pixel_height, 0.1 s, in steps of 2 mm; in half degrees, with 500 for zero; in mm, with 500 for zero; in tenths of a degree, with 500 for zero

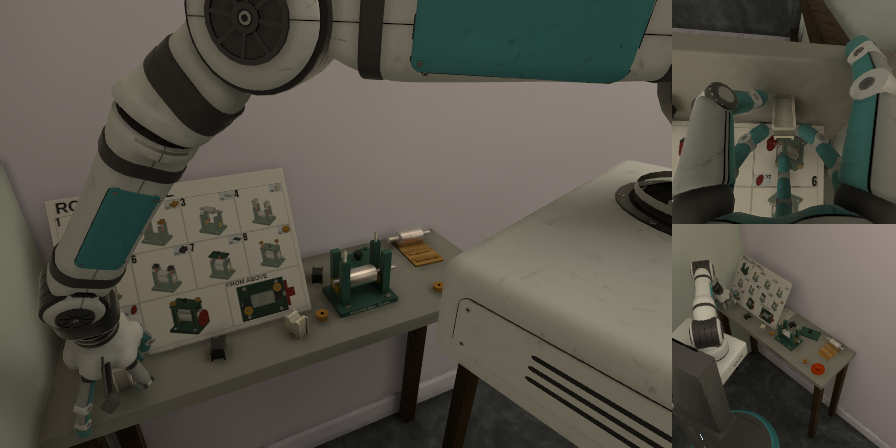R -368 525 479, -19 91 36, -87 -33 37, 72, tips 0 -42 147, 94 -30 142, 15 21 147, -37 51 147, -26 -8 146. Base. Camera 1364, 0 46 89, 100 0 0

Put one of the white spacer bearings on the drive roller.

R119371416500500500501t500500500i500500500m500500500r500500500l500500500 B500500500
